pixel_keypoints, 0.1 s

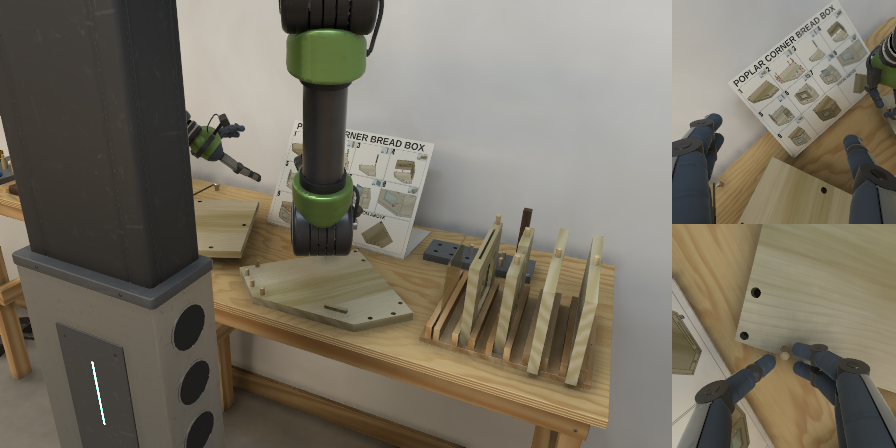R -1 51 1381, -2 91 42, -70 29 -66, 17, tips 0 -18 145, 12 17 146, -12 17 147. L -221 -173 1373, 66 11 74, 37 81 -45, 126, tips 0 75 145, 12 -74 147, -12 -74 147. Base. Camera 654, 2 -91 -42

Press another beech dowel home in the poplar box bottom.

R499453492504517494491525490t500500500i500500500m500500500 L369377500 B500500500
